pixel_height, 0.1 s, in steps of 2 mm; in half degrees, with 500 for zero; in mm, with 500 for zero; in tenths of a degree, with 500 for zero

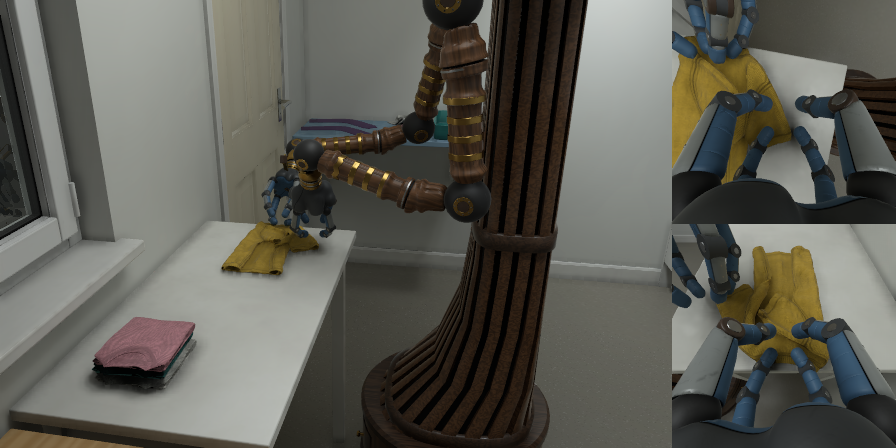R -179 679 1712, -16 53 -83, -62 60 50, 38, tips 0 -29 179, 29 0 178, 0 29 179, -29 0 179. L -68 660 1594, 1 88 47, 71 -33 61, 53, tips 0 36 179, 36 0 179, 0 -36 179, -36 0 179. Base. Camera 1521, 0 38 92, 100 1 0

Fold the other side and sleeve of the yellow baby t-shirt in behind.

R279217418500500500500t500499500i500500500m500500501r500500500 L313229423500500500501i500500500m500500500r500500500 B500500500
